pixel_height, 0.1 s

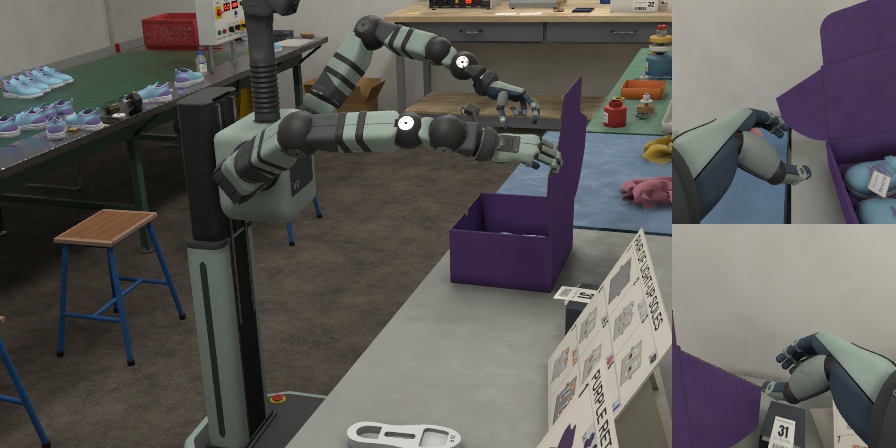R 362 518 1700, 63 64 43, 74 -32 -60, 30, tips 13 18 105, 17 61 105, 3 61 106, -11 61 102. L 403 559 2181, 13 81 -57, -99 16 0, 55, tips 13 -6 104, 20 -74 105, 5 -74 105, -8 -34 55. Base. Camera 843, -2 34 94, 100 6 0

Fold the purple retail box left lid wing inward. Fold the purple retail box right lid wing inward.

R544162325500500500501t500500500i500500500m500500500r500501500 L539109309489508493483t500492500i500510500m500511500r500500500 B500500500
